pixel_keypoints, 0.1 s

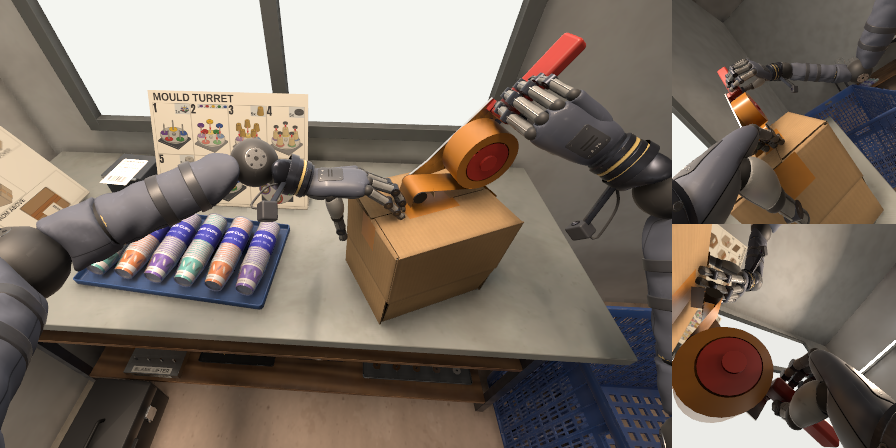R 267 -177 480, -30 -69 66, -86 -11 -50, 17, tips 14 31 124, 21 64 125, 3 61 125, -13 59 120, -27 58 109. L 62 -1 560, 49 63 61, -87 38 31, 96, tips 15 10 124, 21 -100 125, 4 -104 125, -13 -105 121, -28 -102 103. Base. Head 4 46. Camera 1390, 0 -70 -72

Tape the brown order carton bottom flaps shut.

R736386502677327494669321509t504529488i499483493m501493497r500498499l500500500 L500408498503501495560469501t500500500i500511502m500505501r500499500l500499500 B500500500
